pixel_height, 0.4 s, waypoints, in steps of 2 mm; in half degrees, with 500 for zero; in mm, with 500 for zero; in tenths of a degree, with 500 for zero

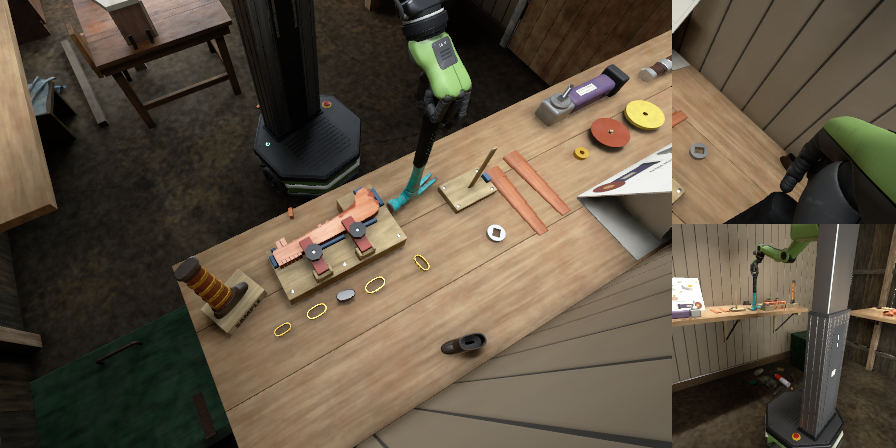R 168 490 444, -5 100 -3, 59 0 -80, 30, tips 16 15 124, 16 77 125, 6 43 73, -10 40 65. Base. Camera 1623, -1 90 43, 100 1 0

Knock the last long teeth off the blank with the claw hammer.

R432118562500500500509t499496500i499506500m500500502r500500502 B500500500
